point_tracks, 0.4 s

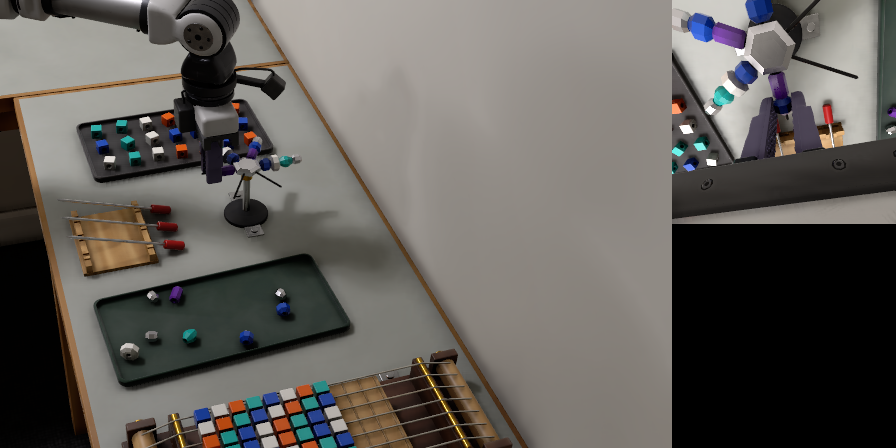R -171 -75 1393, -6 76 64, 35 62 -70, 16. Base. Camera 930, 7 -77 -64
0: (208.7, 93.9, 1.316)
1: (207.1, 160.5, 1.405)
2: (213.9, 175.6, 1.380)
base: (0.000, 0.000, 0.000)

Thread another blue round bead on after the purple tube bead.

0: (208.4, 94.0, 1.315)
1: (205.6, 157.4, 1.410)
2: (215.3, 178.9, 1.375)
